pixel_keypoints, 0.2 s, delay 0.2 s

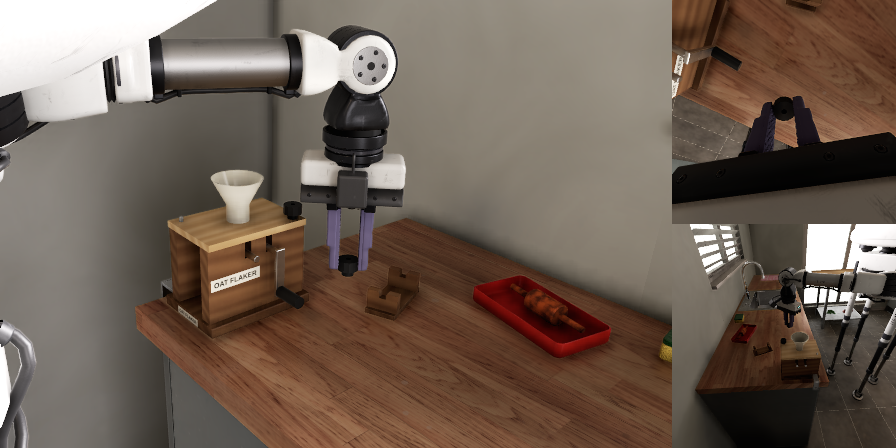R 14 39 746, -4 93 38, 100 5 -2, 22. Base. Camera 1261, 5 -92 -38

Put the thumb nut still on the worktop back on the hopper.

R433325487424482479439477496 B500500500
